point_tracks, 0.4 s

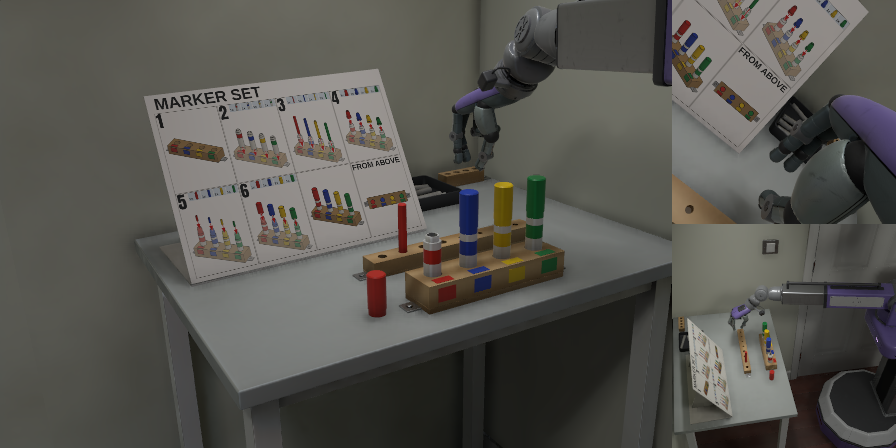R 212 -104 1107, 0 92 40, -52 -34 78, 26, tips 15 27 122, 24 68 123, 6 68 123, -8 32 78, -18 32 70. Base. Camera 425, -5 -94 -33
0: (475.9, 81.0, 1.059)
1: (480.1, 161.1, 1.089)
2: (460.4, 153.3, 1.125)
3: (0.015, 0.027, 0.122)
4: (0.024, 0.068, 0.123)
5: (0.006, 0.068, 0.123)
6: (-0.008, 0.032, 0.078)
7: (-0.018, 0.032, 0.070)
base: (0.000, 0.000, 0.000)

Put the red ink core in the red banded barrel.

0: (420.4, 89.0, 1.009)
1: (430.2, 173.0, 1.033)
2: (410.2, 166.4, 1.069)
3: (0.014, 0.027, 0.122)
